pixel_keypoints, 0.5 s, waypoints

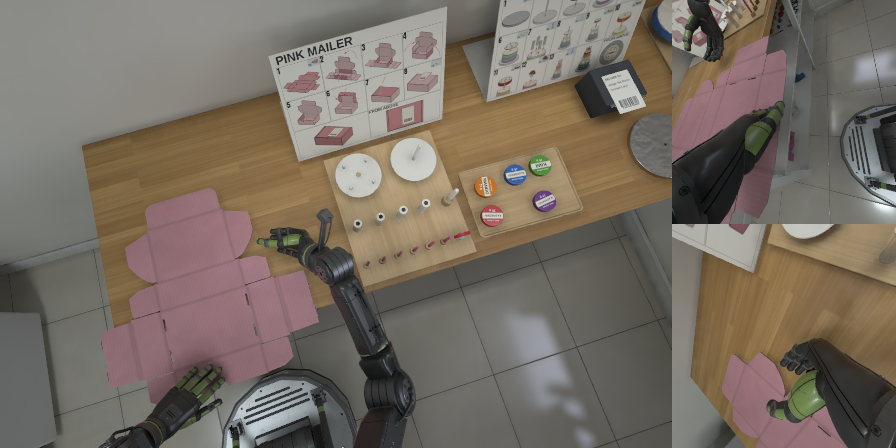R -162 33 986, -96 -8 26, 27 -24 93, 55, tips 15 12 124, 21 82 125, 4 82 125, -12 83 122, -28 84 109. L -343 445 966, -12 38 92, -61 70 -36, 28, tips 56 -104 74, 26 -141 100, 4 -153 102, -17 -145 98, -39 -120 89. Base. Camera 1050, 0 -22 -97

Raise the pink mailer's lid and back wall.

R479525500425526496440512503t500500500i500501500m500500500r500500500l500500500 L348777524351788520367759522t500500501i500497496m500500500r500500500l499497497 B500500500
